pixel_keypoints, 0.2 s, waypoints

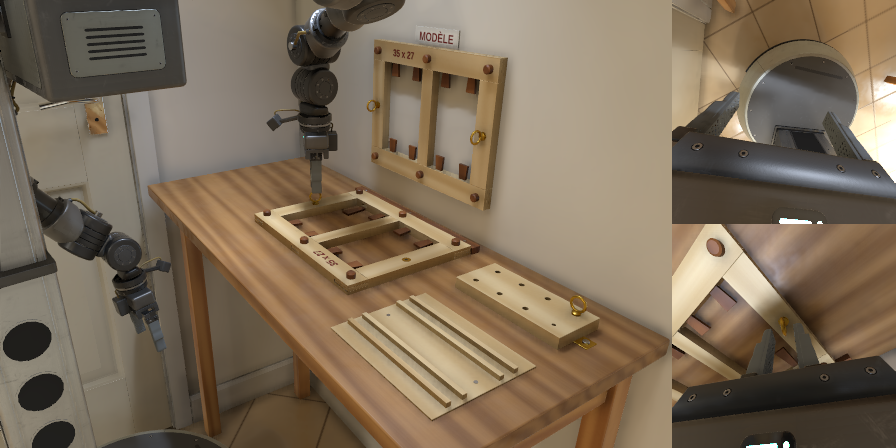R -42 -84 1197, 0 92 40, -10 -40 91, 26. L -412 247 1243, 18 92 36, 63 18 -76, 110. Base. Camera 1270, 0 -91 -41

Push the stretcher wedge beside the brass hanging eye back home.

R481339489480427489484418490 L298594500 B500500500
